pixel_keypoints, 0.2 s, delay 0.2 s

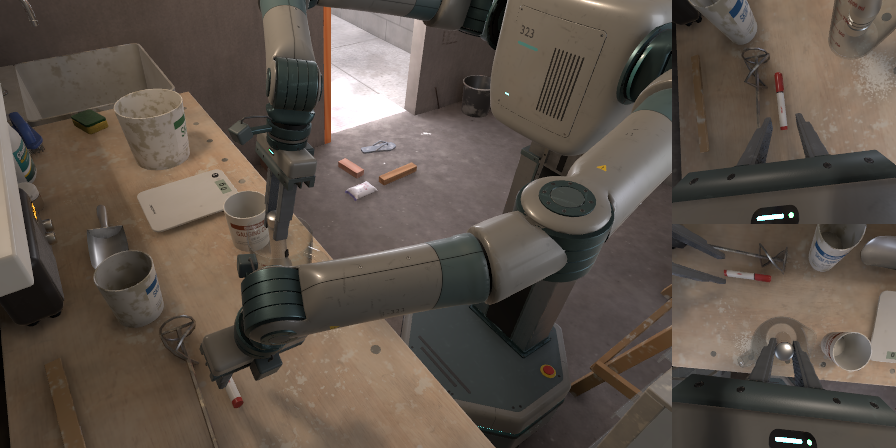R -107 5 817, -18 80 57, -50 -57 65, 29. L -150 226 704, -32 53 78, 83 -23 51, 44. Camera 1584, 1 -76 -65

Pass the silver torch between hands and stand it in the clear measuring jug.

R448434522443523532439513509 L416680501421707500382732500
